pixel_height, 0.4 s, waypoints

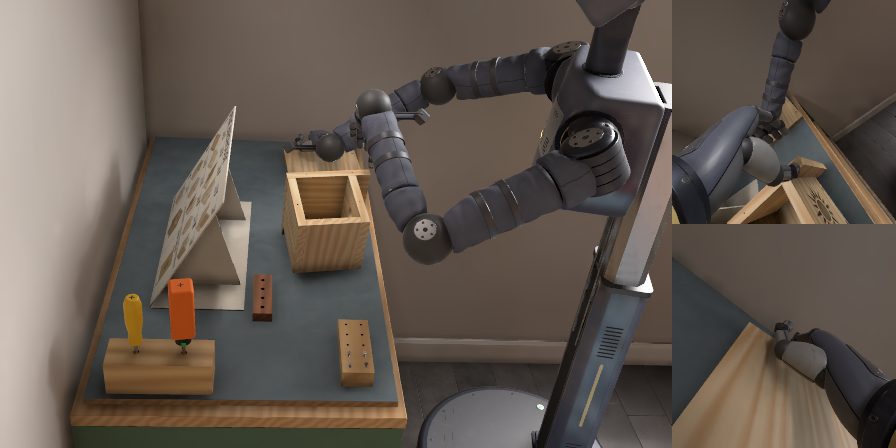R 21 1081 1950, -5 91 42, -11 -43 90, 0, tips 54 89 71, 21 94 125, 4 94 126, -12 95 121, -29 90 109. L 146 858 1587, 1 99 14, -3 14 -99, 46, tips 16 -16 124, 21 -77 125, 4 -77 125, -13 -78 122, -28 -80 109. Base. Camera 1093, 4 55 83, 100 -8 0

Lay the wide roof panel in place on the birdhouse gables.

R315170012500500500500t500500501i500494500m500500500r500495502l501499500 L371153235500500500499t500500500i500500500m500501500r500501500 B500500500
